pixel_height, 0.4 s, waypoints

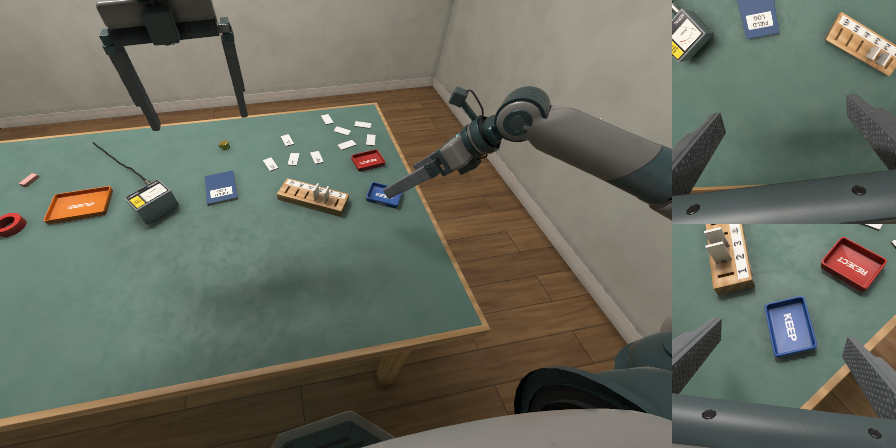R 158 491 527, -56 79 26, 61 18 77, 128. L -224 289 464, 0 100 0, 96 0 28, 128. Camera 577, 0 78 63, 100 0 0

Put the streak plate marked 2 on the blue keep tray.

R337167131527465507500 L198113289500500500500
